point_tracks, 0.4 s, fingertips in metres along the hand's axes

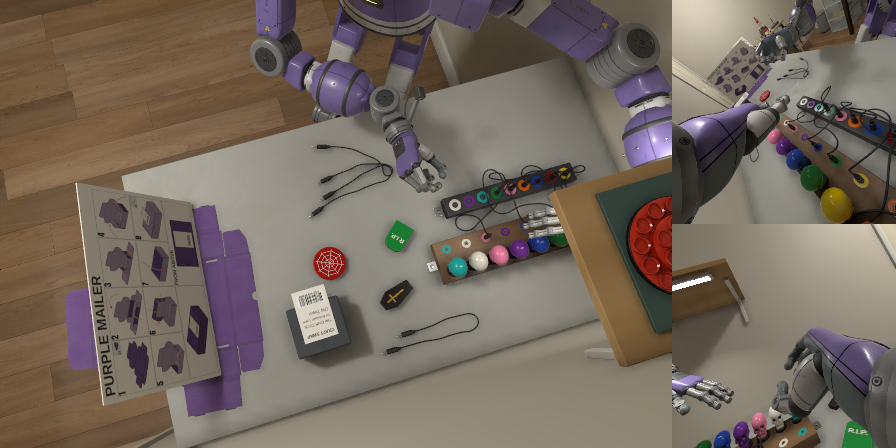R 229 -85 1047, 78 62 13, -39 63 -67, 11, tips 17 29 107, 18 65 108, 6 44 74, -10 40 66. L 502 6 1065, -4 33 94, 100 7 2, 24, tips 62 -101 74, 26 -135 105, 5 -146 109, -18 -140 103. Base. Camera 1181, 1 -23 -97
0: (399.8, 147.0, 1.031)
1: (444.4, 178.8, 1.057)
2: (440.9, 187.2, 1.036)
3 thumb: (0.017, 0.029, 0.107)
4 index: (0.018, 0.065, 0.108)
5 middle: (0.006, 0.044, 0.074)
6 ring: (-0.010, 0.040, 0.066)
10: (597.4, 205.9, 0.952)
11: (577.5, 226.5, 1.065)
12: (557.1, 225.1, 1.065)
13 thumb: (0.062, -0.101, 0.074)
14 index: (0.026, -0.135, 0.105)
15 middle: (0.005, -0.146, 0.109)
16 ring: (-0.018, -0.140, 0.103)
base: (0.000, 0.000, 0.000)

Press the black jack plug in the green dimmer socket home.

0: (399.8, 147.0, 1.031)
1: (444.4, 178.9, 1.057)
2: (440.9, 187.2, 1.037)
3 thumb: (0.018, 0.029, 0.106)
5 middle: (0.006, 0.043, 0.073)
10: (597.4, 205.9, 0.952)
11: (571.9, 226.1, 1.065)
12: (562.7, 225.5, 1.065)
13 thumb: (0.035, -0.068, 0.102)
14 index: (0.020, -0.042, 0.066)
15 middle: (0.005, -0.039, 0.069)
16 ring: (-0.010, -0.036, 0.065)
